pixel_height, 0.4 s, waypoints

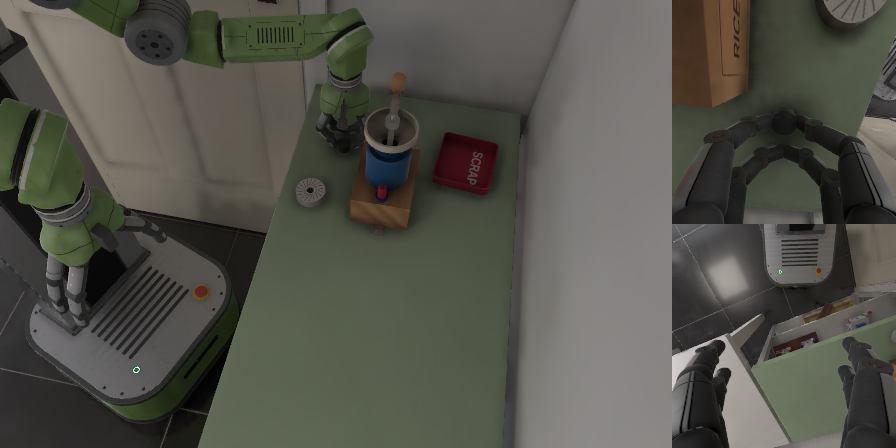R -302 682 365, 0 100 0, 53 0 85, 126, tips 18 -74 147, 18 74 147, -18 74 147, -18 -74 147. L 14 896 785, 0 100 0, -99 0 10, 19, tips 19 17 146, 18 -18 146, -18 -4 142, -18 5 141. Base. Camera 918, 0 84 54, 100 0 0

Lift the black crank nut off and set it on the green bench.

R111269236500500500500 L344138012500500500486t500461476i501551461m500536470r500464471 B500500500
